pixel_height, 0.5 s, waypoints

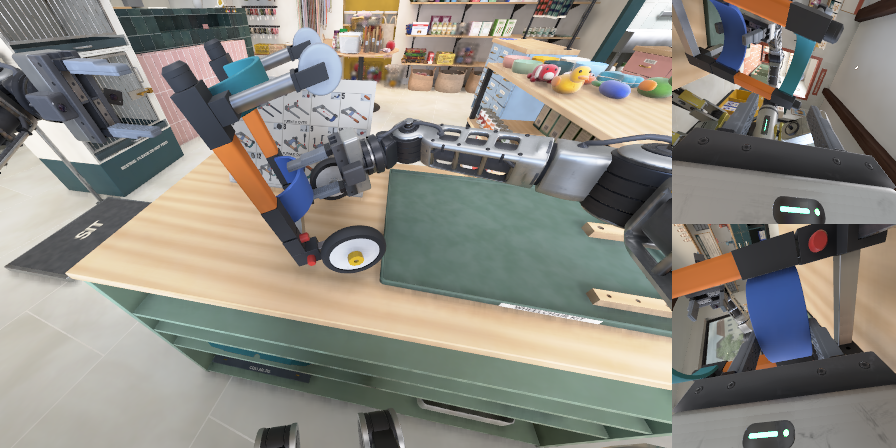R -64 241 371, -94 31 -15, 30 95 6, 64. L -284 99 352, 98 0 -19, 0 -100 0, 68. Base. Head -7 43. Camera 406, 0 69 73, 100 0 0

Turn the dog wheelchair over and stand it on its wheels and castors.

R301177169499535531490 L209071337500499499500 B500500500
